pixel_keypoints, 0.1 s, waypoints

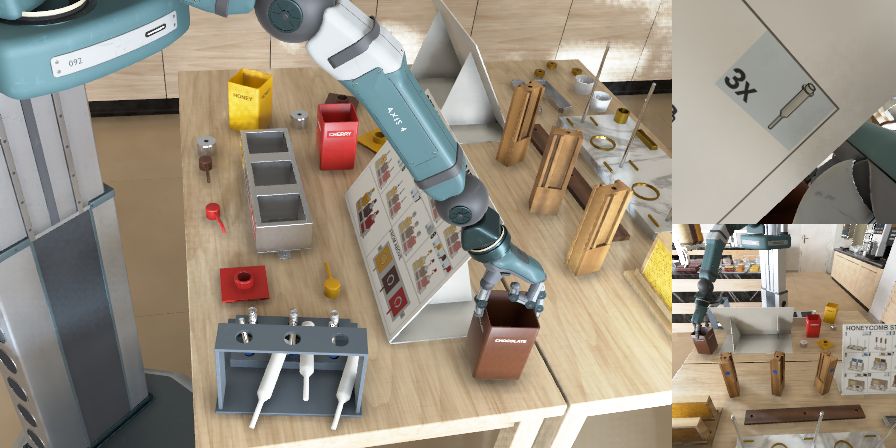R 276 139 1100, -7 84 53, 100 5 4, 52, tips 15 1 125, 16 92 126, 6 45 64. Base. Camera 1723, 7 -77 -64

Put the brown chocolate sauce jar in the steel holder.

R675489444640588448677590447t501533497i502467497m500500500 B500500500
